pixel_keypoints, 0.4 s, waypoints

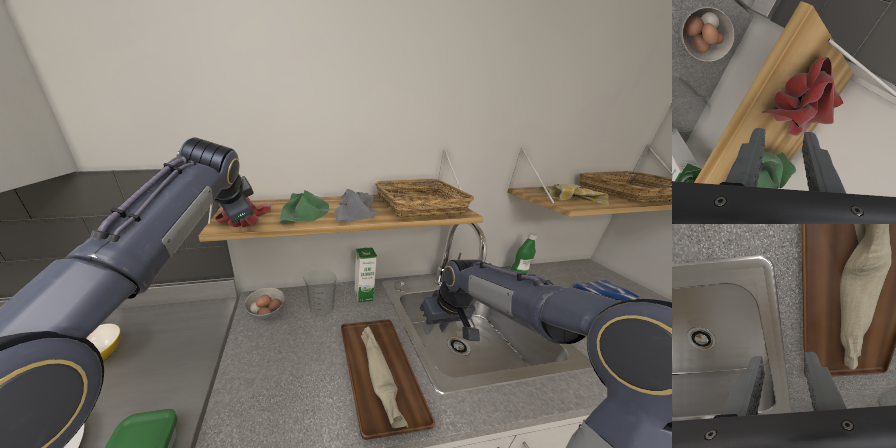R 268 281 657, -3 77 64, -99 6 -13, 36. L -239 -37 600, -17 26 95, -54 -83 13, 34. Base. Head -8 25. Camera 727, 0 -91 -42

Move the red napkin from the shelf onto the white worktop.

R612616500 L401454539399474520415487537 B500500500
